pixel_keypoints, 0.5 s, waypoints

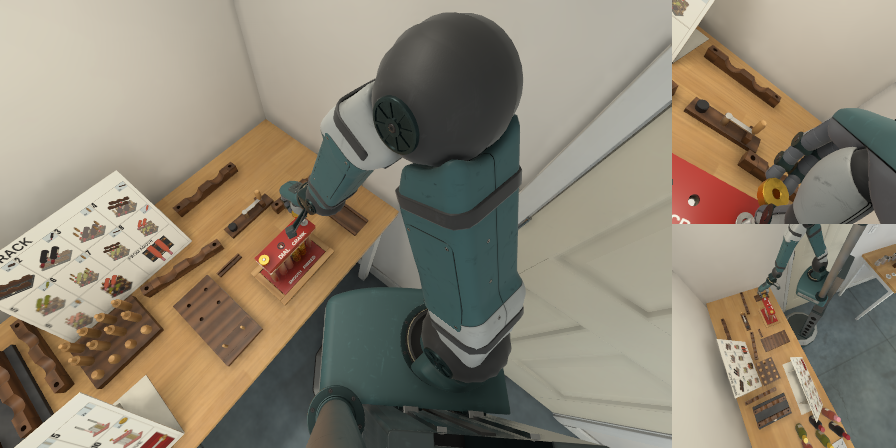R -101 -32 777, 0 45 90, -62 -70 35, 19, tips 15 29 124, 24 64 125, 6 63 125. Base. Head 4 64. Camera 929, 0 -44 -90

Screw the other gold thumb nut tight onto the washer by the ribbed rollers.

R453444496463486500457477494t502513497i499493498m501495498 B508500484
